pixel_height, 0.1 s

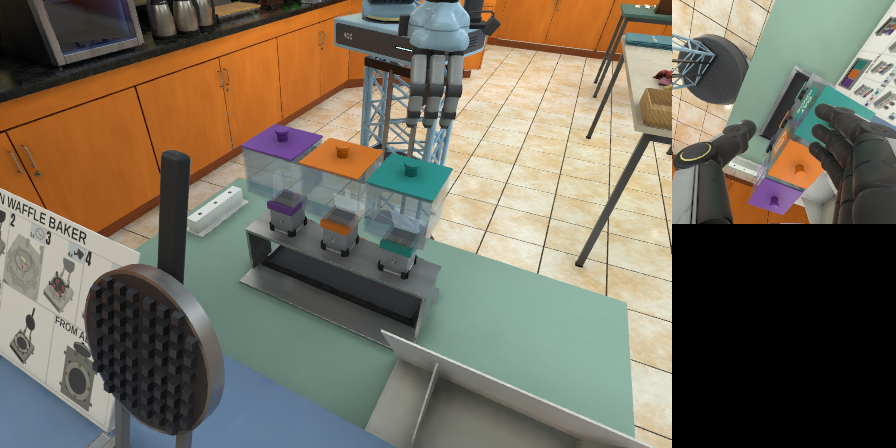R 174 276 734, 0 100 1, -5 1 -100, 76, tips 0 -50 176, 30 49 179, 0 49 179, -30 49 178. Camera 732, 1 61 79, 100 -2 0

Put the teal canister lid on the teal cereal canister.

R428086469500471500521t500488500i500511500m500511500r500511500
